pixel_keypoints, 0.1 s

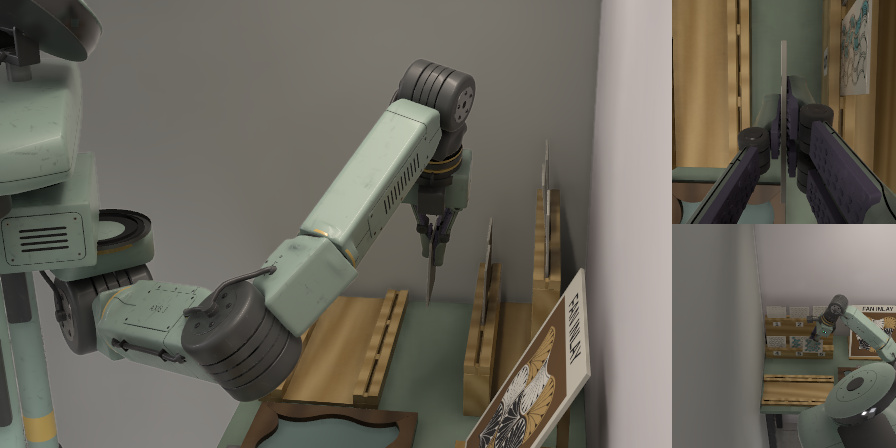R 126 27 1430, 5 70 71, 98 9 -16, 2. Base. Camera 733, -3 -93 -36

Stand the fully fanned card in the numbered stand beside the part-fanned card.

R622453475614555476629557476 B500500500
